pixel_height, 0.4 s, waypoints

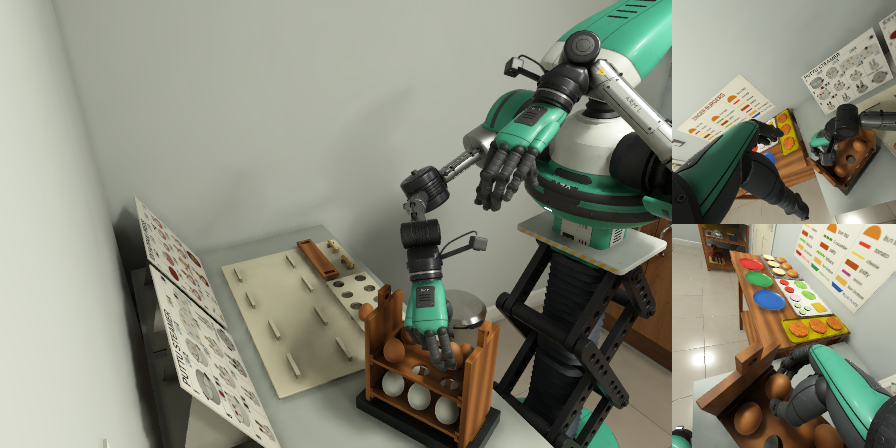R 179 622 711, 31 95 -2, -30 8 -95, 33, tips 15 23 124, 24 71 125, 7 71 125, -10 42 56, -22 42 51. L 261 318 740, 0 100 0, 84 0 54, 96, tips 15 12 123, 21 -106 124, 4 -106 125, -13 -107 122, -28 -104 102. Base. Camera 829, -2 44 90, 100 4 0

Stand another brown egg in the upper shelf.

R448368180499499500485t501516496i499491498m500492498r500500500l500500500 L508189512 B500500500
